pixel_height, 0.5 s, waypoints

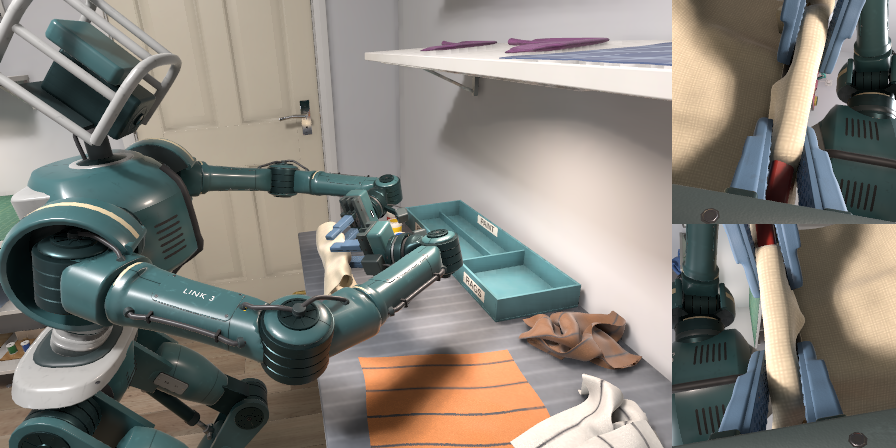R -18 376 743, -80 23 55, 30 95 4, 22. L -30 382 816, -63 24 -74, -31 -95 -5, 19. Base. Camera 498, -3 39 92, 100 7 0

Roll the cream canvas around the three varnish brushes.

R339253124496499535498 L334240118495500535499 B500500500
